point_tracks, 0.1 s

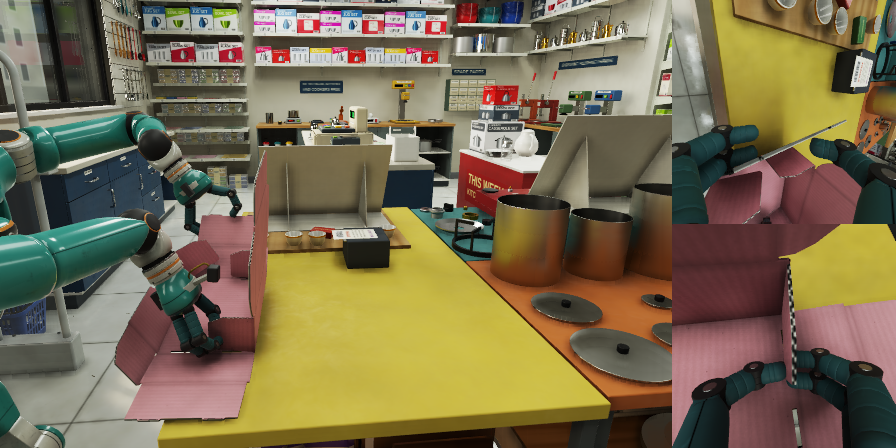R -204 208 755, 48 84 25, -3 30 -95, 0, tips 0 -6 128, 12 11 129, -12 9 130. L -263 2 1038, 59 76 27, 80 -58 -13, 49, tips 0 34 129, 12 -32 131, -12 -33 130. Base. Camera 1254, 0 -96 -29
0: (176.8, 287.7, 0.725)
1: (218.3, 340.2, 0.765)
2: (214.9, 346.8, 0.746)
3: (0.000, -0.006, 0.128)
4: (0.012, 0.011, 0.129)
5: (-0.012, 0.009, 0.130)
10: (189.4, 184.5, 1.006)
11: (235.3, 215.5, 1.034)
12: (212.8, 232.4, 1.043)
13: (0.000, 0.034, 0.129)
14: (0.012, -0.032, 0.131)
15: (-0.012, -0.033, 0.130)
base: (0.000, 0.000, 0.000)

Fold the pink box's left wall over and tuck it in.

0: (177.4, 289.6, 0.726)
1: (218.4, 342.3, 0.766)
2: (215.0, 348.9, 0.747)
3: (0.000, 0.006, 0.119)
4: (0.012, 0.000, 0.124)
5: (-0.012, -0.002, 0.122)
10: (188.3, 180.5, 0.976)
11: (234.1, 214.3, 1.006)
12: (210.7, 230.5, 1.014)
13: (0.000, 0.033, 0.130)
14: (0.012, -0.033, 0.131)
15: (-0.012, -0.031, 0.130)
